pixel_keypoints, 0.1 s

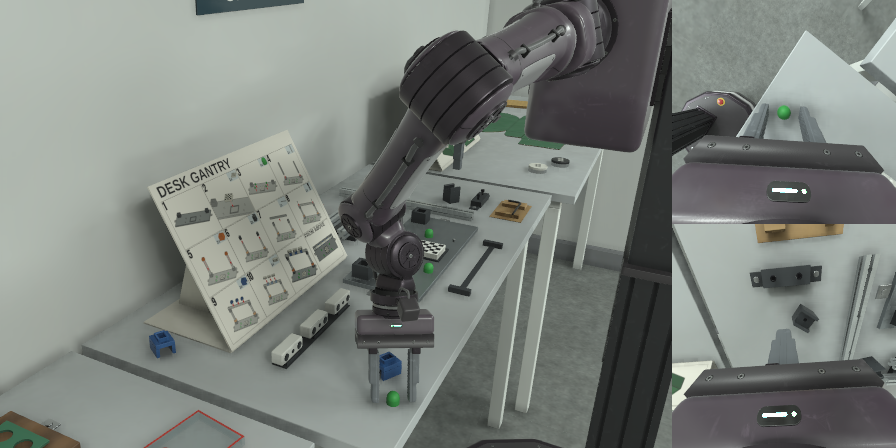R 326 -159 1757, -2 92 39, -46 34 -83, 0. L 85 249 965, 0 100 9, -100 0 -5, 43. Base. Camera 1399, 2 -92 -39

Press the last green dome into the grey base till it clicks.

R624345500621409500618412500 L557630500549750501564750499 B500500500
